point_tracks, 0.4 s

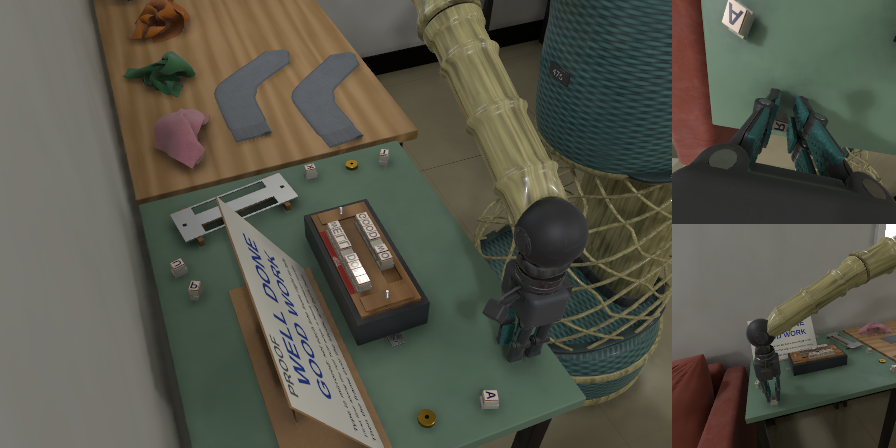R 274 174 939, 4 71 70, -27 -67 69, 20. Camera 822, -2 -71 -70
0: (533.3, 288.7, 0.854)
1: (524.9, 350.6, 0.925)
2: (512.4, 329.3, 0.953)

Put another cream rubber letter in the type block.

0: (533.5, 285.3, 0.850)
1: (521.9, 342.3, 0.928)
2: (515.4, 331.6, 0.942)
